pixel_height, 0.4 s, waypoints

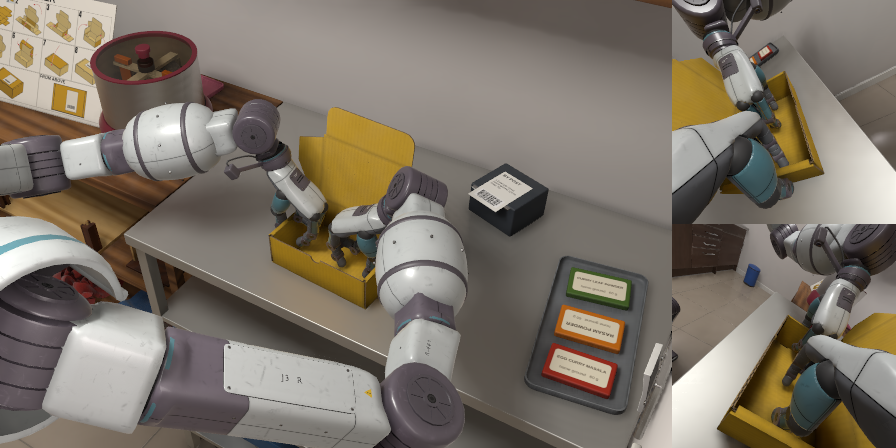R 16 1061 1075, 0 100 1, -81 -1 59, 23, tips 20 28 153, 22 89 155, 9 55 93. L -102 1051 1151, -16 98 8, -91 -18 37, 8, tips 18 -35 153, 24 -71 152, 9 -56 79. Base. Camera 1085, -1 66 75, 100 2 0

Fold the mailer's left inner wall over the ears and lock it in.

R354272003500500503504t502496501i500501500m500500500 L293236027500500502492t506468489i504522491m500500500 B500500500
